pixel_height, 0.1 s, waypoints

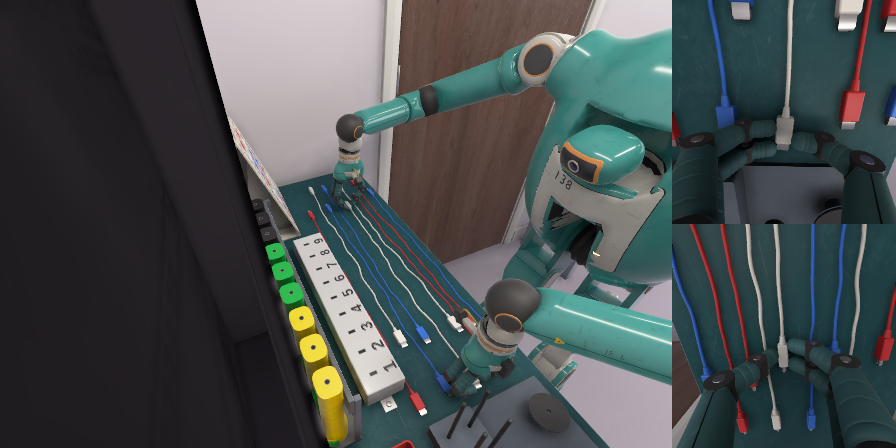R 11 615 826, -4 100 -2, -93 -4 -38, 9, tips 0 -14 146, 12 12 147, -12 12 147. L 226 634 288, -1 100 1, 93 1 36, 13, tips 0 16 129, 12 -15 131, -12 -15 130. Base. Camera 633, -3 65 76, 100 4 0

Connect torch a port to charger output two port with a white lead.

R347202014500501500491t500507498i500494498m500493498 L472382000500499500499t500502500i500501500m500504500 B499500500
